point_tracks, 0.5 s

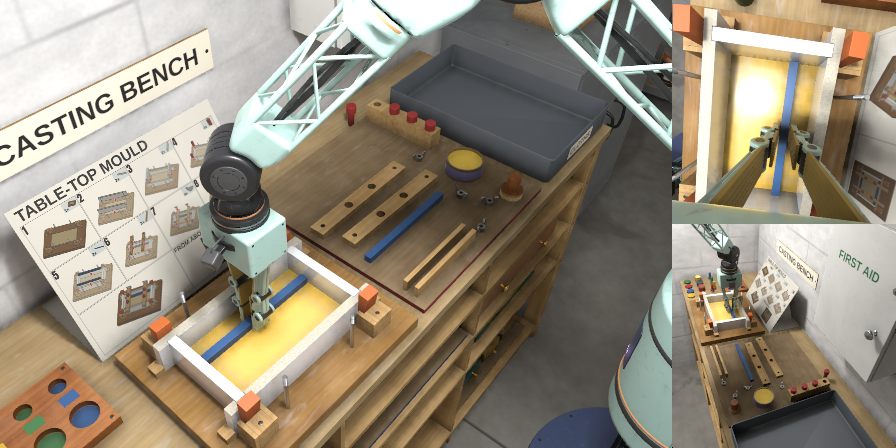R -145 157 1169, 0 72 69, -75 -46 48, 19. Camera 996, 0 -72 -70
0: (246.9, 265.5, 1.086)
1: (260.8, 317.1, 1.159)
2: (245.8, 305.7, 1.178)

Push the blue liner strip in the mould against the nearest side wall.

0: (247.2, 261.3, 1.075)
1: (261.7, 313.9, 1.148)
2: (245.4, 301.6, 1.168)
